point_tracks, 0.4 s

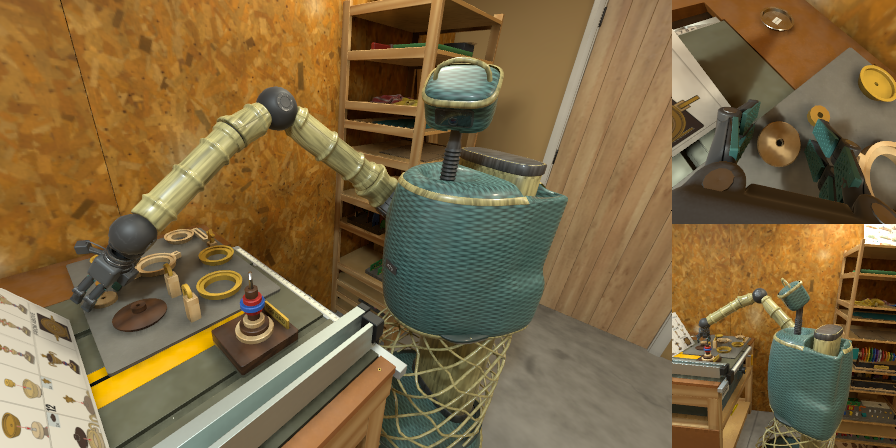R -584 165 745, -66 62 42, 20 -40 90, 70. Base. Camera 1401, 4 -91 -41
0: (114.8, 262.6, 0.695)
1: (80.2, 301.8, 0.705)
2: (113.4, 279.8, 0.786)
base: (0.000, 0.000, 0.000)

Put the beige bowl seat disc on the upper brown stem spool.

0: (114.7, 262.6, 0.694)
1: (85.2, 298.5, 0.716)
2: (109.0, 282.7, 0.774)
